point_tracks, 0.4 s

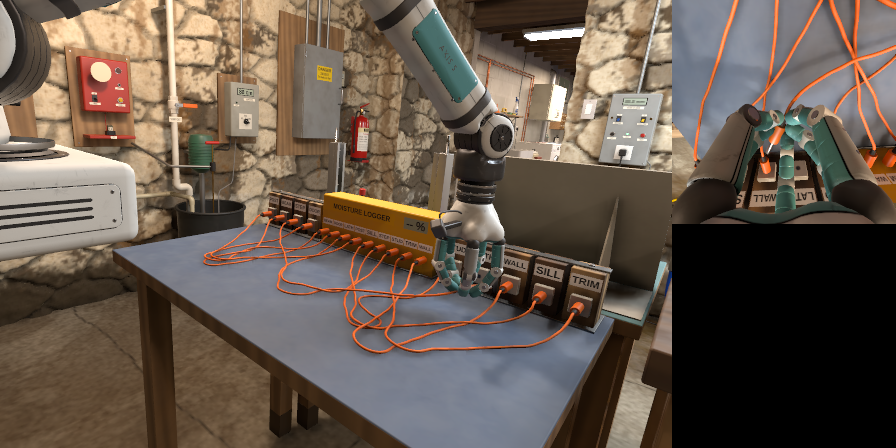R 218 106 690, -4 96 26, 20 -25 95, 10, tips 0 -14 146, 14 -4 146, 6 7 143, -5 15 146, -17 -8 147. Base. Camera 1074, 6 -97 -24
0: (471.1, 216.9, 0.659)
1: (462.7, 287.9, 0.676)
2: (460.9, 281.0, 0.705)
3: (0.000, -0.014, 0.146)
4: (0.014, -0.004, 0.146)
5: (0.006, 0.007, 0.143)
6: (-0.005, 0.015, 0.146)
7: (-0.017, -0.008, 0.147)
base: (0.000, 0.000, 0.000)

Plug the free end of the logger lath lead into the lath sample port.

0: (464.7, 219.2, 0.688)
1: (460.6, 285.2, 0.715)
2: (454.8, 280.4, 0.733)
3: (0.000, -0.010, 0.143)
4: (0.006, -0.002, 0.141)
5: (0.004, 0.005, 0.141)
6: (-0.004, 0.005, 0.142)
7: (-0.006, -0.002, 0.141)
